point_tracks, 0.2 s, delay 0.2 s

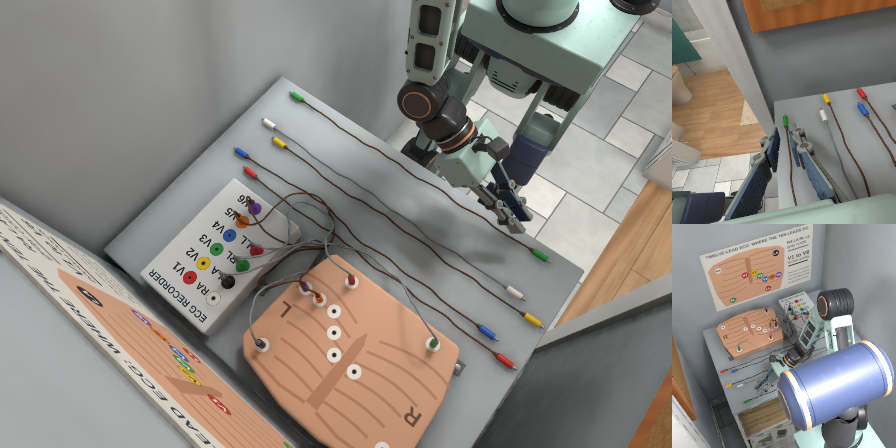R 314 -11 806, 64 67 36, -57 74 -36, 18. Base. Camera 828, -5 -39 -92
0: (479.2, 167.2, 0.762)
1: (520.6, 208.9, 0.813)
2: (511.2, 224.8, 0.799)
base: (0.000, 0.000, 0.000)

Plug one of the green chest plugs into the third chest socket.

0: (473.9, 174.8, 0.794)
1: (517.6, 216.0, 0.835)
2: (506.3, 231.2, 0.825)
